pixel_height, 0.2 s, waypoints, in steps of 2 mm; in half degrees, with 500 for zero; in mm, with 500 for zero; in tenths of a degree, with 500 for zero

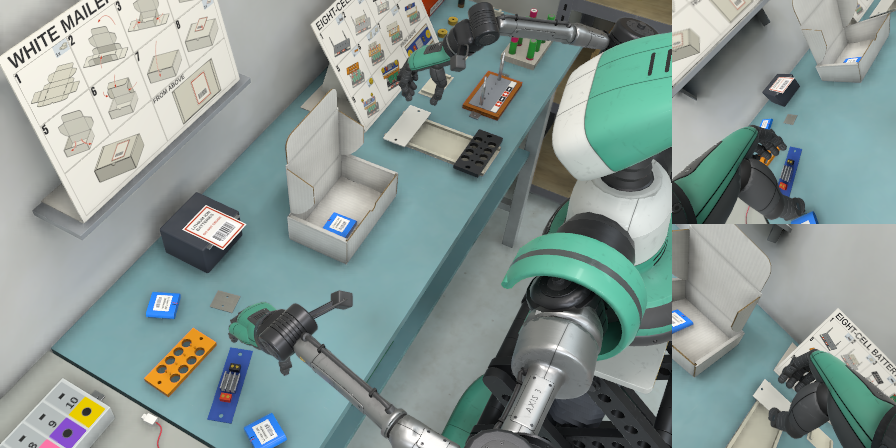R 173 1044 1275, 1 100 0, -93 1 38, 37, tips 15 21 124, 21 72 125, 4 73 125, -13 73 121, -27 75 109. L -115 1078 677, 1 100 1, 56 0 -83, 72, tips 15 -3 125, 21 -90 125, 3 -90 125, -12 -91 122, -28 -91 109. Base. Camera 2062, -1 75 66, 100 1 0

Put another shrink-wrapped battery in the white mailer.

R421096509500500500501t500500500i500500500m500500500r500500500l500500500 L268375488500504500501t500500500i500500500m500500500r500500500l500499500 B500500500
